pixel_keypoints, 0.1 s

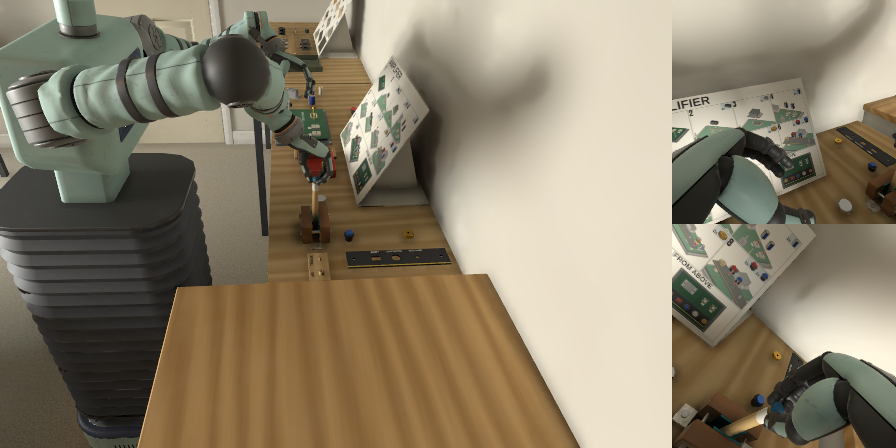R -47 -101 1020, -4 80 59, 100 7 -2, 5, tips 12 31 104, 20 48 105, 5 49 105. L -104 -336 1179, 2 100 -6, -100 2 -8, 44, tips 12 -11 105, 20 -68 106, 5 -68 106. Base. Camera 673, 3 -81 -59

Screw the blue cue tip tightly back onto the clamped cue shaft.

R479355502475428504482431497t502513495i498494497m500495498 L458235501446303500471303500t500500500i500501500m500501500 B500500500
